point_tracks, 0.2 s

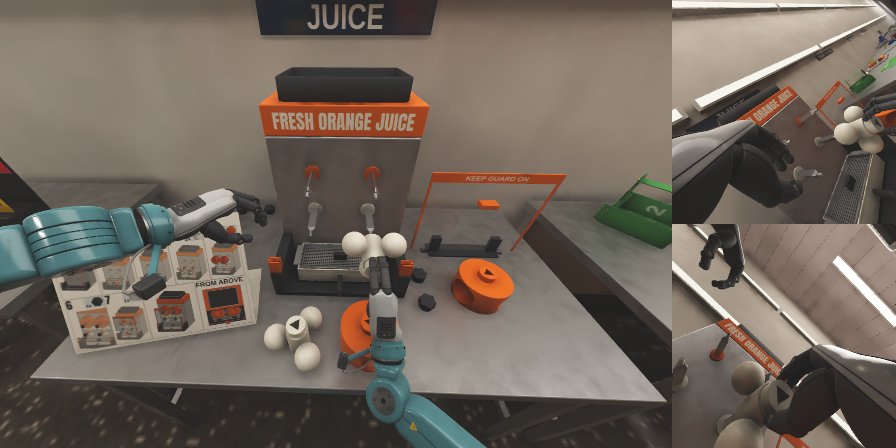R 86 102 496, 3 -63 78, 0 -78 -63, 36, tips 14 21 124, 23 72 125, 7 72 125. L -160 9 435, 37 36 86, -53 84 -12, 24, tips 15 -27 125, 24 -66 125, 7 -66 125. Base. Head 3 39. Camera 594, 0 -77 -63
0: (381.3, 322.6, 0.403)
1: (372.8, 277.5, 0.514)
2: (375.6, 260.8, 0.479)
3: (0.014, 0.021, 0.124)
4: (0.023, 0.072, 0.125)
5: (0.007, 0.072, 0.125)
10: (195.3, 199.5, 0.332)
11: (245.0, 237.1, 0.432)
12: (258.1, 217.9, 0.437)
13: (0.015, -0.027, 0.125)
14: (0.024, -0.066, 0.125)
15: (0.007, -0.066, 0.125)
base: (0.000, 0.000, 0.000)
head: (0.048, 0.687)

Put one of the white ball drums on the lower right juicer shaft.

0: (381.4, 322.8, 0.403)
1: (373.3, 275.3, 0.509)
2: (375.3, 263.1, 0.483)
3: (0.017, 0.046, 0.117)
4: (0.022, 0.060, 0.123)
5: (0.007, 0.061, 0.121)
10: (195.3, 199.6, 0.332)
11: (245.1, 237.1, 0.432)
12: (258.1, 218.1, 0.437)
13: (0.015, -0.028, 0.125)
14: (0.024, -0.066, 0.126)
head: (0.046, 0.687)
